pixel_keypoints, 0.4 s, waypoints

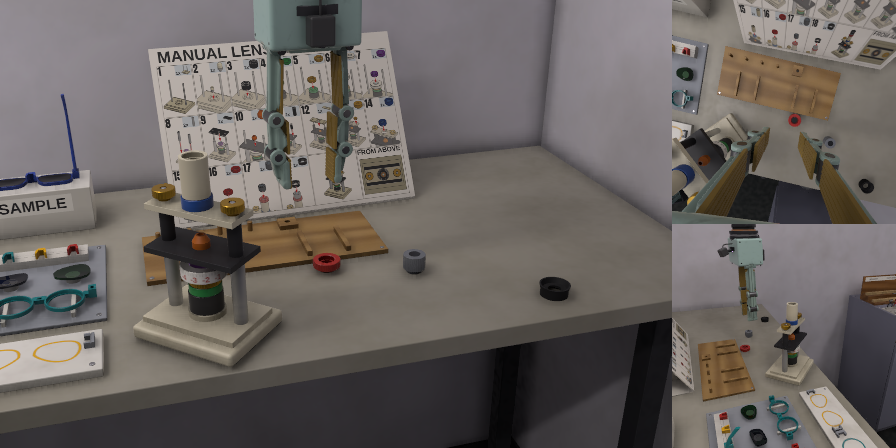R -36 -79 1059, 0 91 40, 94 -14 32, 57. Base. Camera 547, -1 -91 -42

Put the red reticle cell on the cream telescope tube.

R488389561463512564515502557 B500500500
